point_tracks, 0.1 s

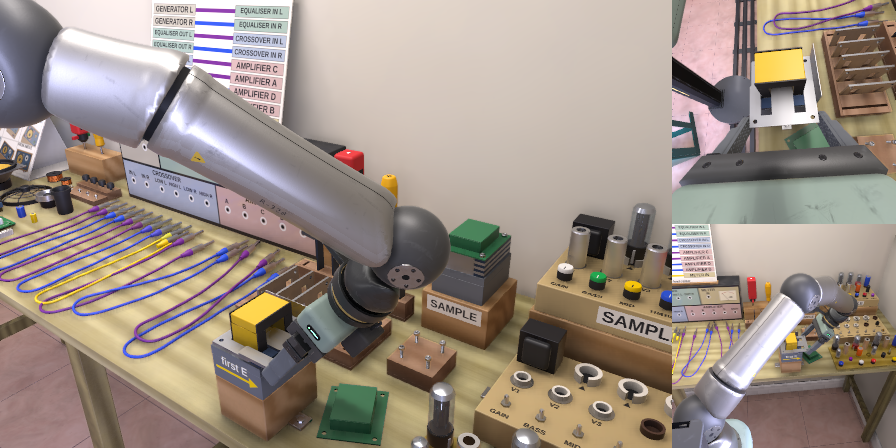R -38 149 683, -47 57 67, 61 -35 72, 95. Camera 539, -3 -91 -41
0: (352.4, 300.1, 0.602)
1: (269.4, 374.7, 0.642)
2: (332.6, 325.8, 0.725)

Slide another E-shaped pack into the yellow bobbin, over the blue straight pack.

0: (345.5, 297.6, 0.608)
1: (266.5, 369.2, 0.651)
2: (324.3, 325.3, 0.726)
